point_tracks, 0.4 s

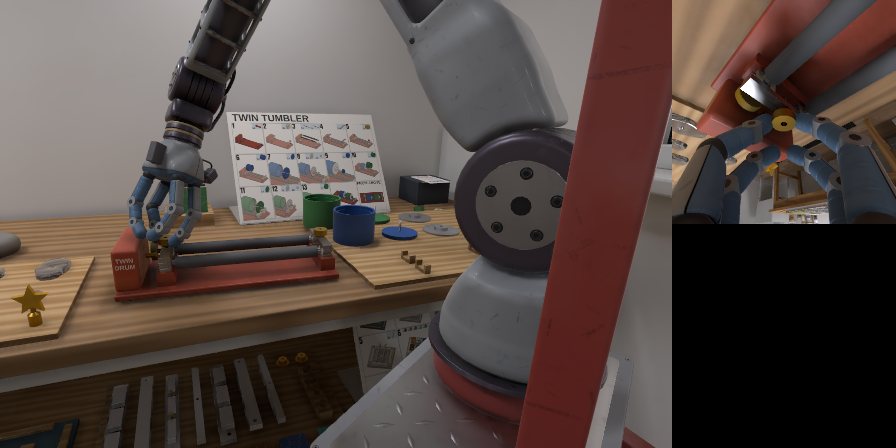R -282 16 634, -21 97 -14, 91 14 -40, 19, tips 18 -17 147, 18 18 147, -18 10 145, -18 -12 145. Base. Camera 290, 3 -96 -28
0: (175.9, 161.0, 0.651)
1: (147.4, 231.2, 0.642)
2: (165.4, 234.9, 0.627)
3: (0.018, -0.017, 0.147)
4: (0.018, 0.018, 0.147)
5: (-0.018, 0.010, 0.145)
6: (-0.018, -0.012, 0.145)
base: (0.000, 0.000, 0.000)

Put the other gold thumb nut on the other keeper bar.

0: (183.1, 162.2, 0.638)
1: (152.7, 229.7, 0.650)
2: (155.3, 233.6, 0.631)
3: (0.018, -0.011, 0.145)
4: (0.018, 0.010, 0.145)
5: (-0.018, 0.009, 0.144)
6: (-0.018, -0.013, 0.145)
